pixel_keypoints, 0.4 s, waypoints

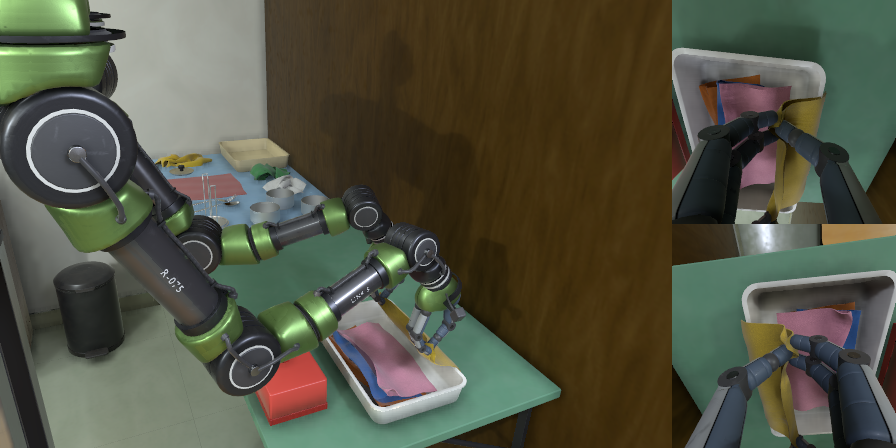R 187 235 1015, -4 92 40, -92 12 -38, 0, tips 0 1 143, 12 15 144, -12 12 146. L 110 162 1178, -4 92 40, 92 -13 38, 0, tips 0 -1 143, 12 -15 144, -12 -11 147. Base. Camera 1523, 3 -92 -40

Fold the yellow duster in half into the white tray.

R590617500588693500578696500t500516490i500496498m500482493 L541551500542619500534621500t500483490i500505499m500521491 B500500500
